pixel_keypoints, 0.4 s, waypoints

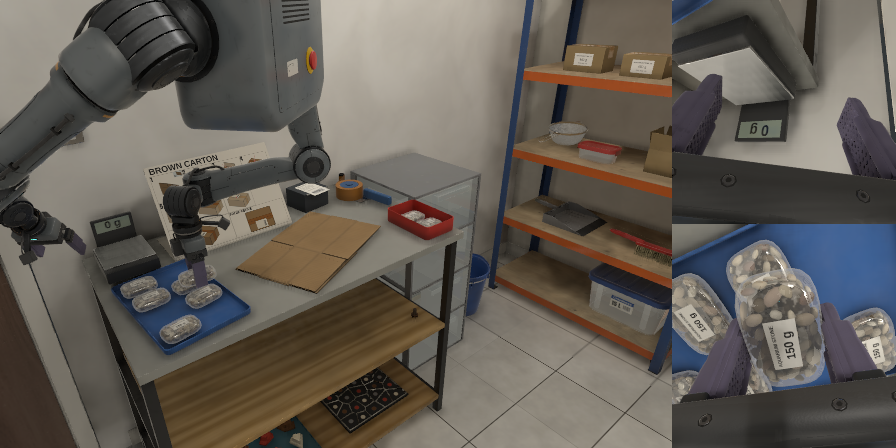R -353 133 1172, 4 90 44, 53 35 -77, 55. L -703 65 1173, 0 48 88, -100 5 -3, 94. Base. Camera 714, -3 -90 -44

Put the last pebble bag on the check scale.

R316489581326540573325555582 L199503500 B500500500
